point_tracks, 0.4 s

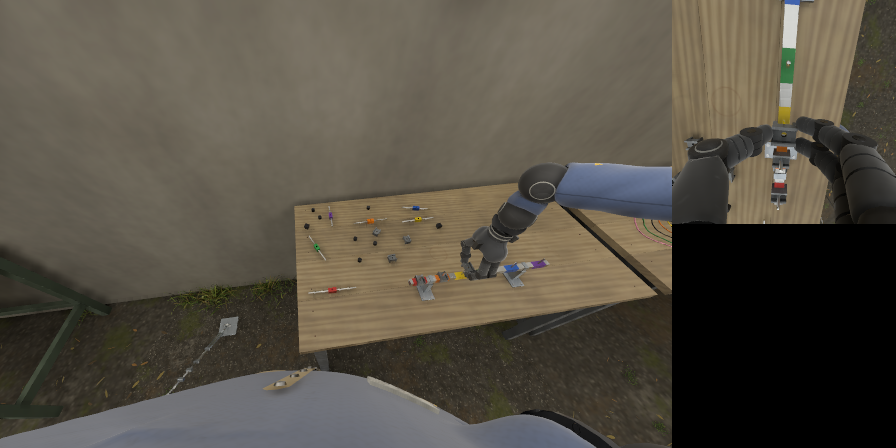R 456 144 767, 0 64 77, 15 76 -63, 27, tips 0 -25 176, 15 25 178, -15 24 178. Base. Camera 833, -1 -64 -77
0: (486.4, 245.4, 0.675)
1: (464.7, 259.2, 0.782)
2: (471.9, 271.3, 0.752)
3: (0.000, -0.025, 0.176)
4: (0.015, 0.025, 0.178)
5: (-0.015, 0.024, 0.178)
base: (0.000, 0.000, 0.000)

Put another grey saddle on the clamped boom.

0: (485.3, 246.7, 0.680)
1: (465.0, 262.0, 0.783)
2: (469.9, 270.3, 0.762)
3: (0.000, -0.018, 0.174)
4: (0.015, 0.019, 0.176)
5: (-0.015, 0.018, 0.176)
